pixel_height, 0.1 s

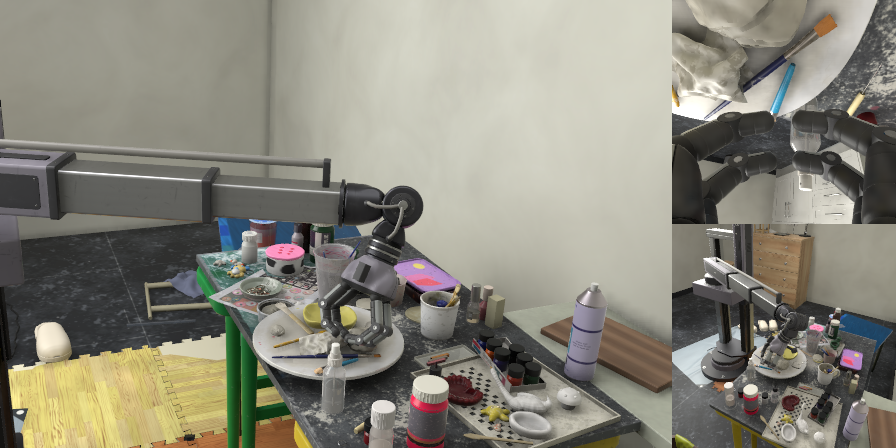R 46 641 1154, -35 86 -37, 81 8 -59, 12, tips 18 -14 130, 18 14 130, -18 14 131, -18 -14 131. Camera 731, 2 35 94, 100 -5 0

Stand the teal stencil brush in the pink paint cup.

R343343089500499501499t500500500i500500500m500500500r500500500
